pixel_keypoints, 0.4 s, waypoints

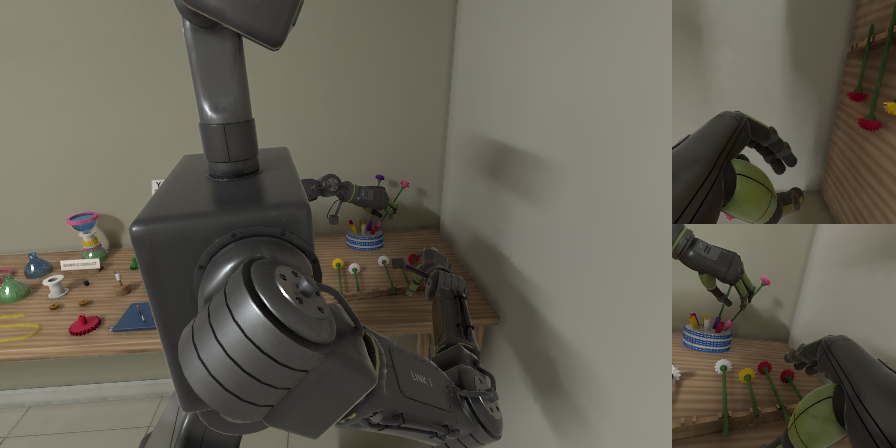R 207 128 966, -20 44 87, 40 -78 49, 96, tips 15 -12 123, 21 106 124, 4 106 125, -13 107 122, -28 104 102. L 158 -31 1203, 46 39 79, -88 7 48, 21, tips 15 -29 124, 23 -64 126, 7 -64 125, -10 -41 66, -22 -39 59. Base. Camera 637, -4 -91 -41

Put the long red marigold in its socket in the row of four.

R599547500 L554470489562514465574509469t500500500i500500500m500500500r500500500l500500500 B500500500
